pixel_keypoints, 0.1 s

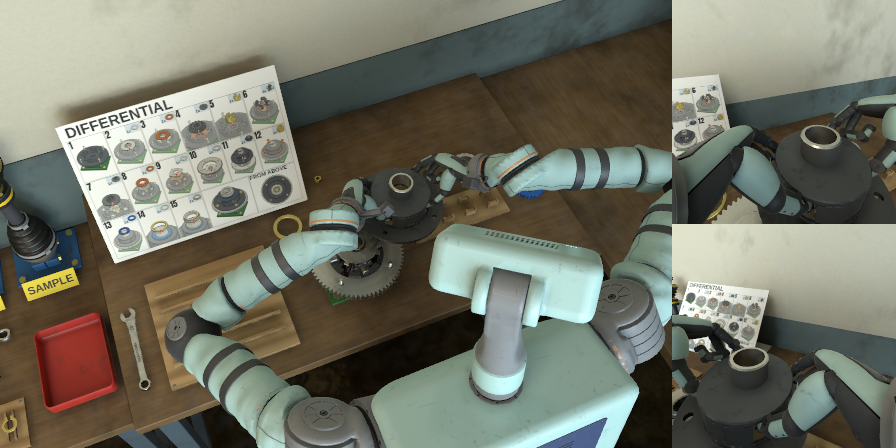R 158 -64 1216, -59 59 55, -35 -80 48, 36, tips 14 7 104, 12 75 105, 6 38 53. L 80 -40 1202, 62 19 76, 35 80 -49, 37, tips 14 -5 104, 13 -71 105, 6 -37 53. Base. Camera 1180, -1 -52 -85

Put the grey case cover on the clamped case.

R630381501589456504580431498t500530494i502471497m500500500 L502440500546476503537450497t500470495i503529495m500500500 B484518500
